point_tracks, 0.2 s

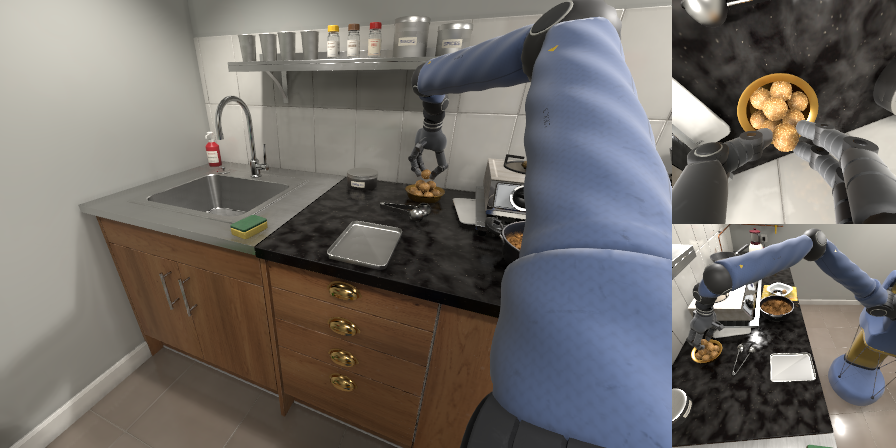R 338 -193 1102, 12 70 70, -67 -46 58, 27, tips 0 -25 177, 15 25 178, -15 24 178. Base. Head -43 26. Camera 421, 0 -90 -44
0: (429.5, 142.2, 1.018)
1: (431.5, 173.4, 1.089)
2: (420.7, 168.8, 1.116)
3: (0.000, -0.025, 0.177)
4: (0.015, 0.025, 0.178)
5: (-0.015, 0.024, 0.178)
base: (0.000, 0.000, 0.000)
head: (-0.751, 0.449)

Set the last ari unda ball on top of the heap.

0: (429.1, 145.2, 1.022)
1: (429.4, 175.4, 1.097)
2: (422.1, 172.2, 1.116)
3: (0.000, -0.020, 0.175)
4: (0.015, 0.022, 0.177)
5: (-0.015, 0.020, 0.177)
head: (-0.749, 0.451)
